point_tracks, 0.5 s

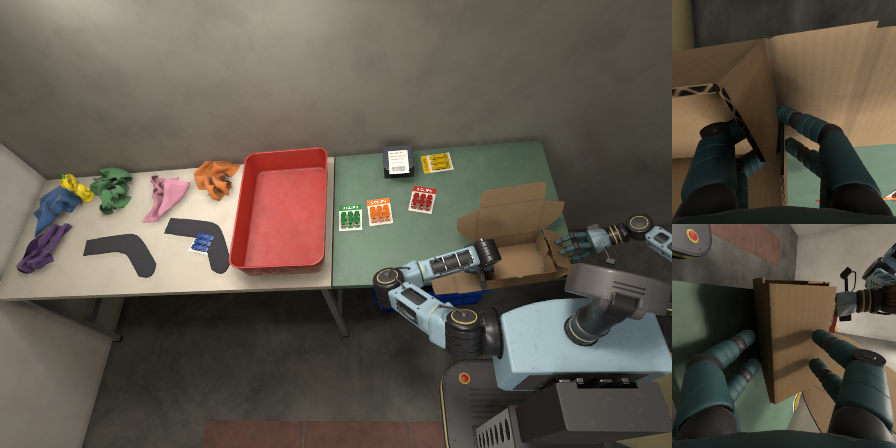R 750 88 1367, -82 35 46, -57 -37 -74, 58, tips 19 -37 131, 19 37 131, -19 37 131, -19 -36 131. L 483 148 1437, 16 28 95, -99 4 15, 0, tips 20 -2 127, 19 -15 127, -19 -7 126, -19 7 125. Base. Camera 1390, -15 -50 -85
0: (602.4, 237.4, 1.312)
1: (563.9, 253.3, 1.395)
2: (560.0, 245.8, 1.338)
3: (0.019, -0.037, 0.131)
4: (0.019, 0.037, 0.131)
5: (-0.019, 0.037, 0.131)
6: (-0.019, -0.036, 0.131)
10: (480.0, 258.6, 1.323)
11: (471.0, 265.6, 1.438)
12: (477.0, 265.4, 1.435)
13: (0.020, -0.002, 0.127)
14: (0.019, -0.015, 0.127)
15: (-0.019, -0.007, 0.126)
16: (-0.019, 0.007, 0.125)
base: (0.000, 0.000, 0.000)

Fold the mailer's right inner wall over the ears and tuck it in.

0: (588.5, 232.9, 1.278)
1: (557.8, 246.1, 1.390)
2: (545.2, 244.2, 1.346)
6: (-0.019, -0.037, 0.131)
10: (479.8, 259.9, 1.329)
11: (470.6, 266.6, 1.445)
12: (476.6, 266.5, 1.442)
13: (0.021, -0.009, 0.123)
14: (0.019, 0.001, 0.121)
15: (-0.019, 0.004, 0.119)
16: (-0.019, -0.005, 0.118)
